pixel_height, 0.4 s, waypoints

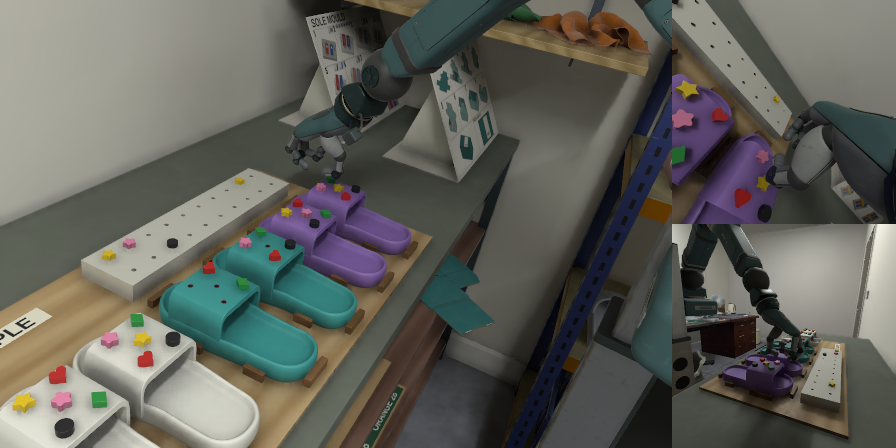R 35 424 900, 15 97 17, -87 4 50, 15, tips 18 26 106, 17 69 109, 6 43 74. Base. Camera 518, 8 50 86, 99 -16 0

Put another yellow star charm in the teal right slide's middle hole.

R245170061499499507499t500500500i500498499m500500500 B500500500
